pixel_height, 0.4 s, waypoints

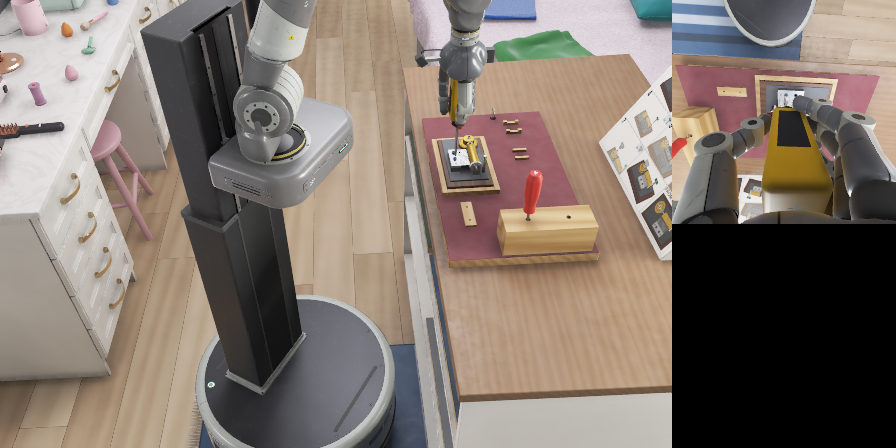R 226 851 1262, 0 100 0, -2 0 100, 36, tips 0 -26 175, 30 19 176, 0 34 179, -30 20 177. Base. Camera 1066, -4 68 73, 100 6 0

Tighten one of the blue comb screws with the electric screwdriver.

R458114203502500500485t500512496i500501500m500477493r500499500
